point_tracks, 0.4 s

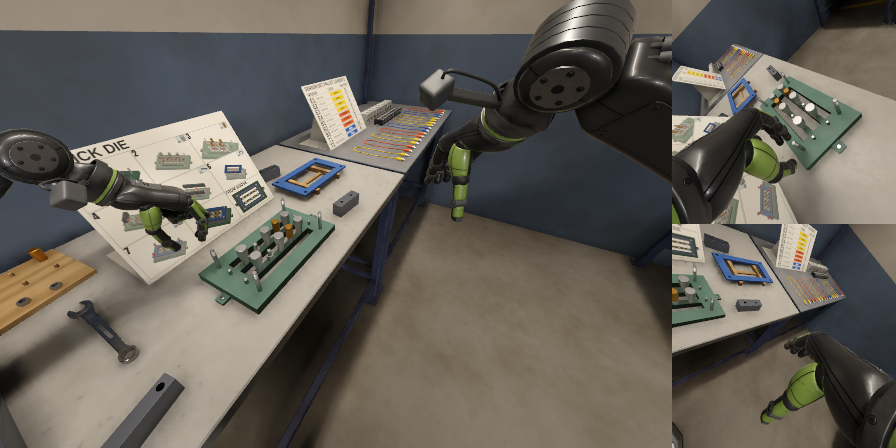R 183 -51 405, 0 79 62, 0 -62 79, 96, tips 15 -12 123, 21 106 124, 4 106 125, -13 107 122, -28 104 102. L -292 30 467, 5 80 60, -72 45 -53, 29, tips 15 -25 124, 24 -69 126, 6 -69 125, -9 -40 66, -21 -39 59. Base. Camera 442, 0 -78 -62
0: (466.7, 118.3, 0.330)
1: (456.0, 212.8, 0.359)
2: (431.6, 177.0, 0.450)
3: (0.015, -0.012, 0.123)
4: (0.021, 0.106, 0.124)
5: (0.004, 0.106, 0.125)
6: (-0.013, 0.107, 0.122)
7: (-0.028, 0.104, 0.102)
10: (155.4, 183.5, 0.394)
11: (172.7, 244.5, 0.453)
12: (199.1, 232.4, 0.480)
13: (0.015, -0.025, 0.124)
14: (0.024, -0.069, 0.126)
15: (0.006, -0.069, 0.125)
16: (-0.009, -0.040, 0.066)
17: (-0.021, -0.039, 0.059)
base: (0.000, 0.000, 0.000)

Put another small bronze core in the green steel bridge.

0: (466.5, 118.3, 0.330)
1: (455.7, 212.9, 0.359)
2: (431.4, 177.0, 0.450)
10: (57.4, 205.1, 0.346)
11: (93.8, 272.7, 0.400)
12: (122.7, 252.8, 0.437)
14: (0.024, -0.070, 0.125)
16: (-0.010, -0.040, 0.066)
